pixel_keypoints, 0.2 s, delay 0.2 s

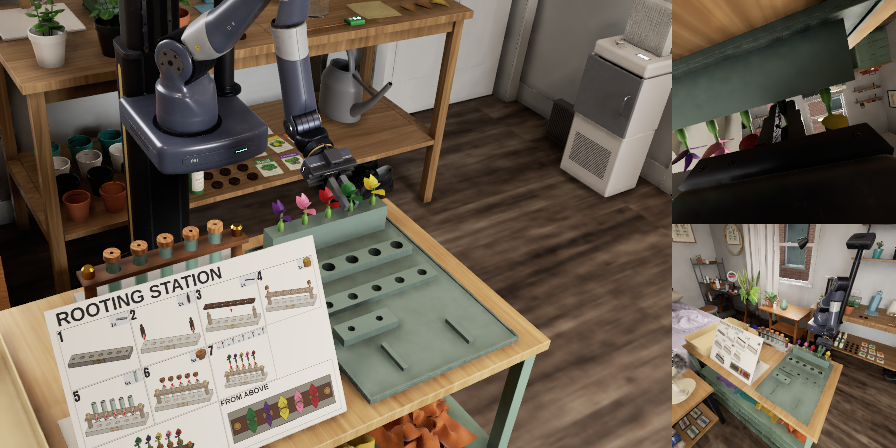R 27 -46 1689, 46 79 -40, 85 -25 47, 12. Base. Camera 1019, 8 -81 -58

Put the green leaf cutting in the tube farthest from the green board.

R486397497508463499516459496 B500500500
